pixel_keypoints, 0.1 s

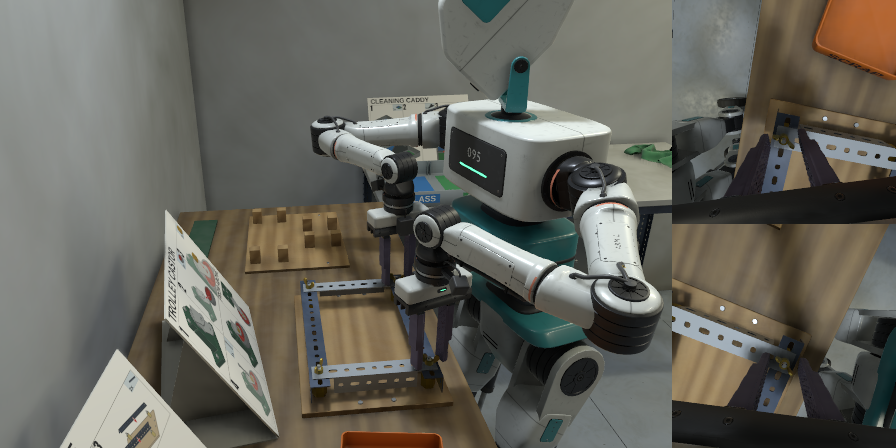R 138 119 1337, 2 91 41, 94 -16 30, 43. L 168 239 1064, 1 91 41, -90 19 -39, 43. Base. Camera 728, -2 -91 -41

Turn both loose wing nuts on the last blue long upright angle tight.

R560505500555578504564575496 L595611500586699508597694493
